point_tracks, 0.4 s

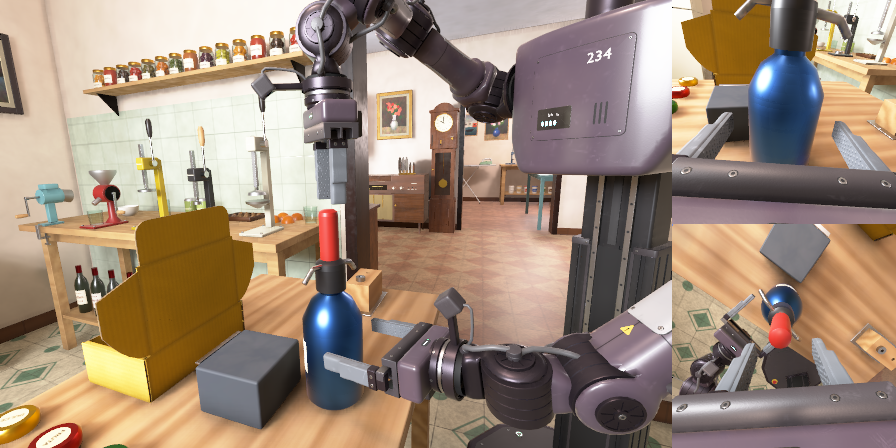R -8 -45 486, 3 98 19, -31 -17 94, 60. L 33 173 493, -78 0 62, 61 -17 77, 110. Base. Camera 1126, -4 -98 -19
0: (326.7, 105.2, 0.464)
1: (338.6, 194.7, 0.449)
2: (322.0, 190.0, 0.524)
10: (436.9, 362.2, 0.418)
11: (379.8, 323.5, 0.543)
12: (329.7, 363.1, 0.443)
base: (0.000, 0.000, 0.000)

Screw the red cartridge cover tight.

0: (353.4, 85.1, 0.503)
1: (365.3, 166.7, 0.488)
2: (346.4, 166.1, 0.563)
10: (488.5, 357.6, 0.378)
11: (414.1, 316.7, 0.502)
12: (367.3, 358.5, 0.403)
